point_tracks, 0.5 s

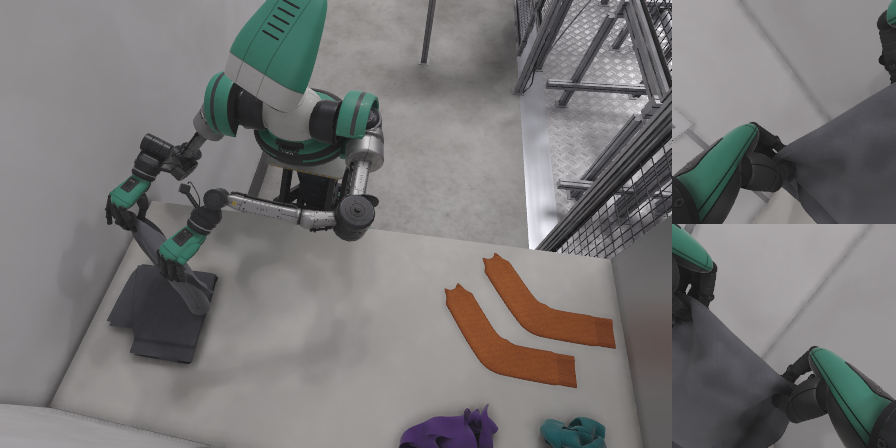R -544 5 1011, -18 79 58, -52 43 -74, 2, tips 17 35 124, 22 52 126, 9 52 126, -12 47 122, -27 86 110. L -402 118 937, -24 75 61, 61 -37 70, 0, tips 22 -45 123, 23 -62 128, 3 -53 125, -13 -48 121, -28 -49 109. Base. Camera 1950, -8 -49 -87
0: (126.9, 187.3, 0.941)
1: (137.0, 223.3, 1.019)
2: (129.4, 226.8, 1.003)
3: (0.017, 0.035, 0.124)
4: (0.022, 0.052, 0.126)
5: (0.009, 0.052, 0.126)
6: (-0.012, 0.047, 0.122)
7: (-0.027, 0.086, 0.110)
10: (172.8, 234.9, 0.864)
11: (177.6, 268.4, 0.944)
12: (170.3, 272.1, 0.930)
13: (0.022, -0.045, 0.123)
14: (0.023, -0.062, 0.128)
15: (0.003, -0.053, 0.125)
16: (-0.013, -0.048, 0.121)
17: (-0.028, -0.049, 0.109)
base: (0.000, 0.000, 0.000)

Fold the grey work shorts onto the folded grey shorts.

0: (105.7, 210.4, 0.918)
1: (116.9, 248.2, 0.988)
2: (109.9, 251.9, 0.971)
3: (0.020, 0.073, 0.104)
4: (0.018, 0.028, 0.114)
5: (0.005, 0.039, 0.119)
10: (160.9, 250.9, 0.853)
11: (165.9, 286.5, 0.926)
12: (158.8, 290.6, 0.911)
13: (0.020, -0.076, 0.104)
14: (0.020, -0.032, 0.115)
15: (0.005, -0.043, 0.120)
16: (-0.013, -0.048, 0.122)
